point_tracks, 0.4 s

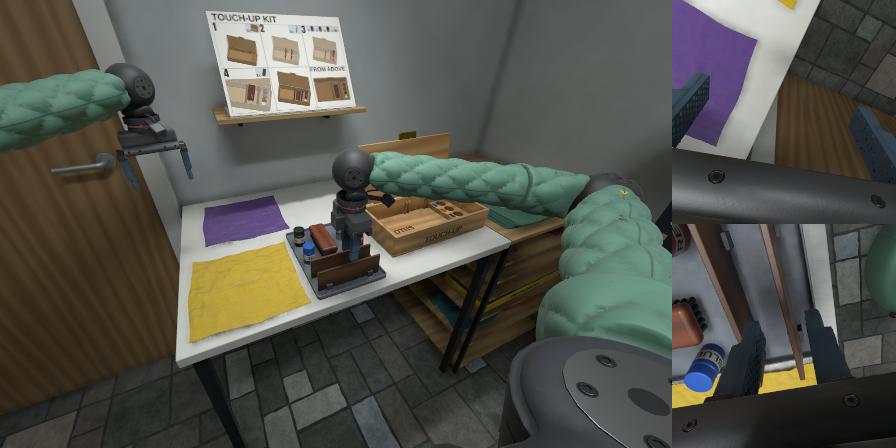R 34 65 668, -1 84 54, 41 50 -77, 33. L -434 -112 682, 0 84 54, -82 31 -49, 110. Base. Head -35 32. Camera 521, 0 -84 -54
0: (350.8, 206.7, 0.603)
1: (344.2, 243.4, 0.688)
2: (353.9, 255.7, 0.647)
10: (144.9, 129.2, 0.618)
11: (132.1, 184.4, 0.651)
12: (190.5, 172.7, 0.714)
base: (0.000, 0.000, 0.000)
head: (-0.611, 0.560)

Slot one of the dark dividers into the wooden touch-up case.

0: (351.3, 213.6, 0.612)
1: (345.2, 249.4, 0.695)
2: (353.7, 260.5, 0.659)
10: (145.0, 129.1, 0.618)
11: (132.1, 184.3, 0.650)
12: (190.6, 172.7, 0.714)
head: (-0.609, 0.560)
